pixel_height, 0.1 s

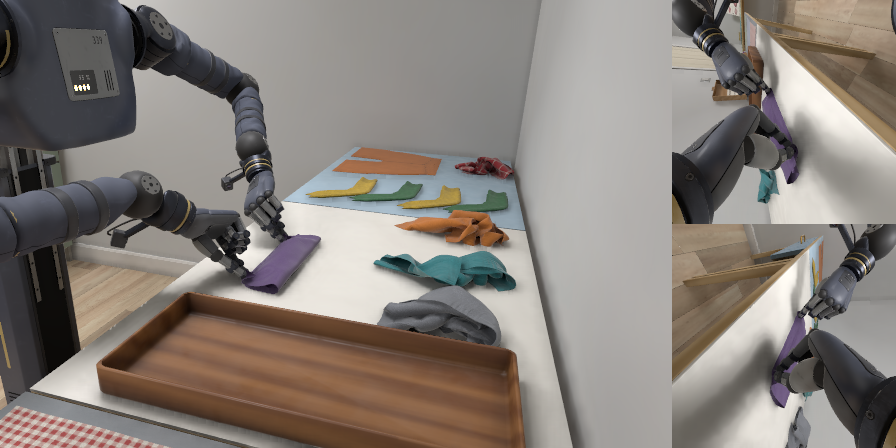R -153 380 796, 65 74 -15, 23 0 97, 0, tips 15 38 125, 17 51 125, 6 45 63, -10 43 56, -22 42 51. L -103 380 967, 63 74 -22, 33 0 94, 0, tips 15 -39 124, 16 -52 126, 6 -45 63, -10 -43 56, -22 -42 51. Base. Camera 401, 1 34 94, 100 -4 0

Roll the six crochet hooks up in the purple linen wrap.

R239268019500500500501t502520492i504481492m500499501r500500499l500500500 L278234020t502482494i504520491m500500500r500500500l501501500 B500500500
